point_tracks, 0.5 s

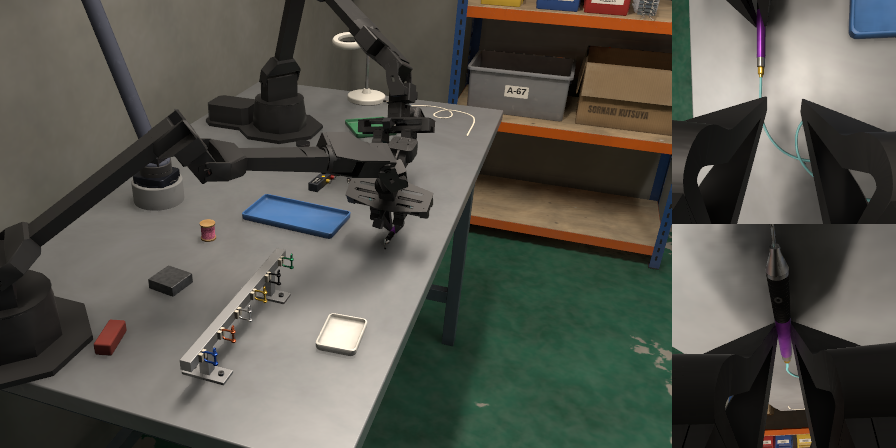R 108 3 1278, 17 53 83, -92 -21 32, 9. L 113 -103 1349, -5 100 -1, -90 -4 44, 24. Camera 622, 2 -88 -47
0: (386.2, 188.2, 1.178)
1: (400.5, 226.4, 1.273)
2: (385.8, 223.1, 1.283)
10: (395.3, 109.7, 1.350)
11: (382.1, 170.5, 1.359)
12: (402.8, 170.6, 1.339)

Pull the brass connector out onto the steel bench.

0: (378.4, 182.1, 1.166)
1: (390.0, 221.0, 1.263)
2: (379.7, 218.7, 1.269)
10: (394.4, 115.4, 1.341)
11: (381.0, 176.5, 1.349)
12: (401.9, 176.7, 1.330)
